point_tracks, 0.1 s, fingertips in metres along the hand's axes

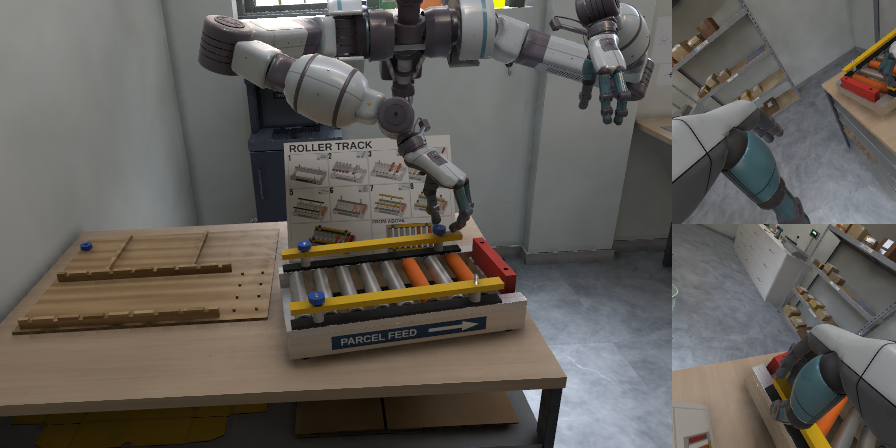R 248 -11 1252, 9 91 40, 69 23 -69, 35, tips 22 31 153, 33 85 155, 9 86 154. L 617 -271 1319, 5 91 42, -4 -42 91, 119, tips 21 14 152, 30 -130 154, 6 -130 154. Base. Camera 1512, -5 -91 -42
0: (444.8, 167.4, 1.204)
1: (435.6, 215.6, 1.270)
2: (455.7, 221.1, 1.233)
3 thumb: (0.022, 0.031, 0.153)
4 index: (0.033, 0.085, 0.155)
5 middle: (0.009, 0.086, 0.154)
10: (604.0, 56.0, 1.269)
11: (583.1, 102.0, 1.382)
12: (610.4, 115.5, 1.256)
13 thumb: (0.021, 0.014, 0.152)
14 index: (0.030, -0.130, 0.154)
15 middle: (0.006, -0.130, 0.154)
base: (0.000, 0.000, 0.000)

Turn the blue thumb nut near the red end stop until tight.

0: (431.0, 168.5, 1.201)
1: (422.7, 216.7, 1.268)
2: (442.2, 222.3, 1.231)
3 thumb: (0.021, 0.030, 0.153)
4 index: (0.033, 0.084, 0.154)
5 middle: (0.009, 0.086, 0.155)
10: (603.7, 55.8, 1.268)
11: (582.9, 101.8, 1.382)
12: (610.2, 115.3, 1.255)
base: (0.000, 0.000, 0.001)
